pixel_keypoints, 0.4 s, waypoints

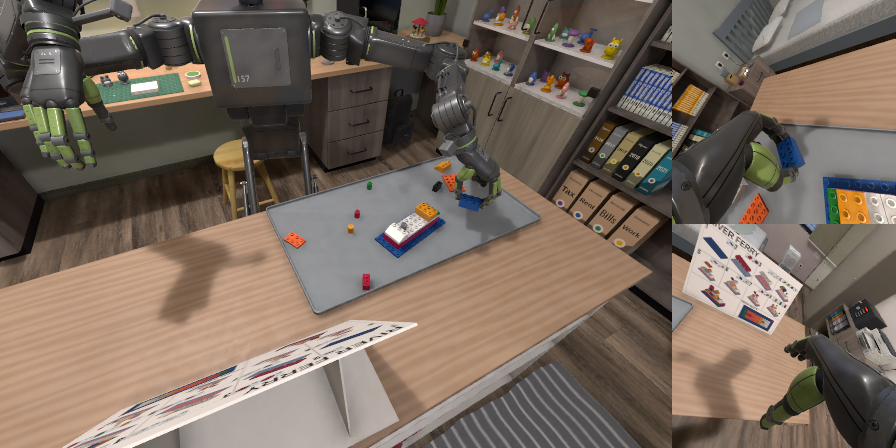R -400 -139 518, -1 70 71, 17 70 -69, 96, tips 15 -12 123, 21 106 124, 4 106 125, -13 107 122, -28 104 102. L 337 -64 769, -1 70 71, -91 -29 28, 42, tips 14 -20 124, 23 -77 126, 6 -77 125, -10 -43 56, -22 -42 51. Base. Camera 1390, 1 -70 -71

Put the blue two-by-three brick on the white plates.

R219263500275351500251405500 L604408484584463490599476482t504469490i498517497m499516495r500500500l500500500 B500500500
